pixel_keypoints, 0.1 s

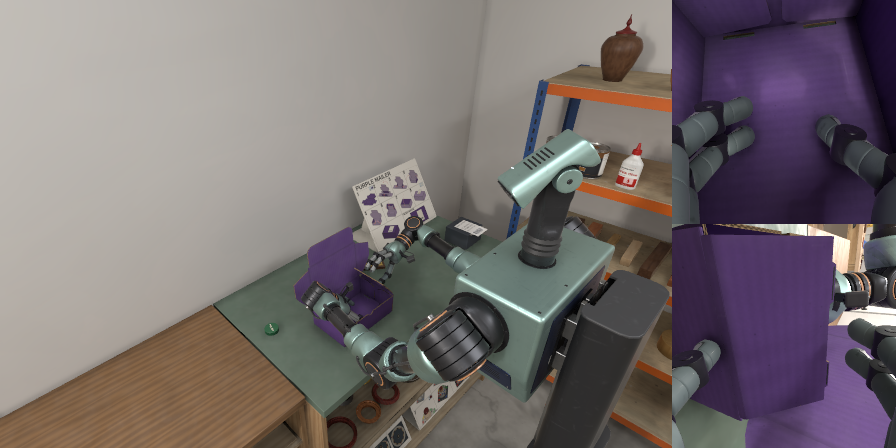R 136 180 1421, -65 70 -31, -34 -62 -71, 90, tips 0 -55 145, 12 52 147, -12 52 147. L 64 302 1413, 53 36 77, 59 50 -64, 43, tips 0 31 145, 12 -30 146, -12 -29 146. Base. Camera 1008, -4 -86 -51

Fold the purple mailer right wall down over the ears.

R558539501541587498534564504t500501500i500500500m500500500 L499620503524642500511622505t500502501i500500500m500498501 B500500500
